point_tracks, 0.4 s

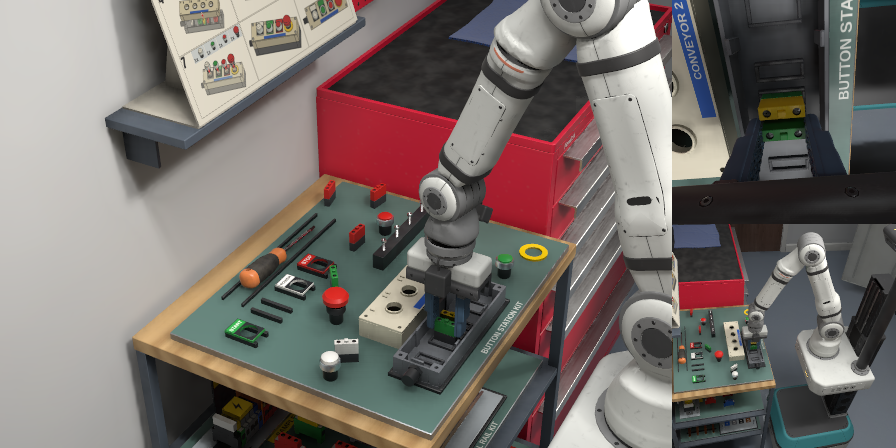R 160 143 1517, 2 84 54, 86 26 -45, 33. Base. Camera 1799, -3 -84 -54
0: (448.4, 253.2, 1.452)
1: (429.2, 316.1, 1.529)
2: (462.0, 327.2, 1.505)
base: (0.000, 0.000, 0.000)

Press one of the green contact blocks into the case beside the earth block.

0: (448.3, 254.0, 1.453)
1: (424.4, 314.8, 1.533)
2: (466.5, 329.2, 1.503)
